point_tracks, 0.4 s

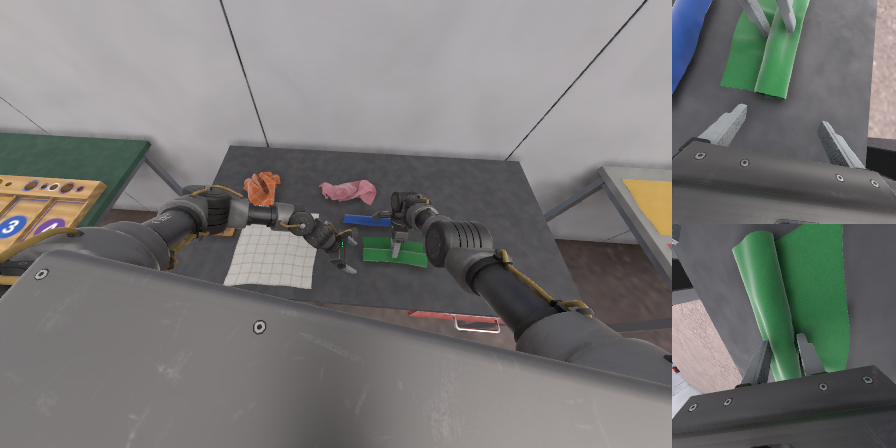R 222 103 860, -5 86 50, 8 -50 86, 36. L 63 121 831, 57 44 69, -6 86 -50, 100. Base. Head 12 60. Camera 1624, 0 -50 -87
0: (398.6, 222.9, 0.800)
1: (393.8, 254.4, 0.836)
2: (391.7, 245.5, 0.885)
10: (333.5, 243.4, 0.748)
11: (351.6, 271.4, 0.801)
12: (352.4, 241.2, 0.861)
base: (0.000, 0.000, 0.000)
head: (0.210, 1.048)

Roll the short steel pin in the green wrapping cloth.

0: (398.7, 223.6, 0.795)
1: (393.4, 254.7, 0.837)
2: (391.4, 244.7, 0.886)
